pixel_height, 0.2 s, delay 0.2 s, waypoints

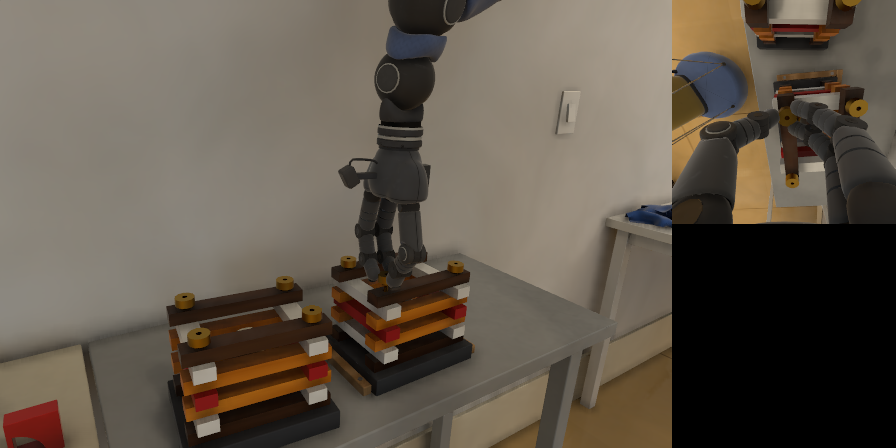R 82 270 624, -2 100 -2, -39 1 92, 11, tips 0 -17 175, 15 17 177, -15 17 177. Base. Camera 456, 1 31 95, 100 -2 0

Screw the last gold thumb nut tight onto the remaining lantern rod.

R387272183500500500489t500517493i500484493m500487495 B500500500
